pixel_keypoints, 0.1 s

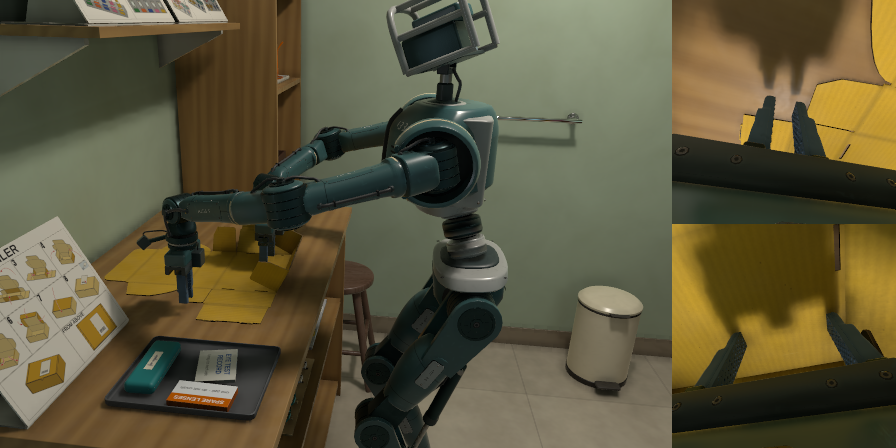R -189 96 1601, -5 94 34, 8 -34 94, 90. L -345 164 1336, -2 95 32, 9 -32 94, 20. Base. Camera 649, 2 -94 -34

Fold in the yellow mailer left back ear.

R431496503427570501435544505 L346548509352614508346625508 B500500500
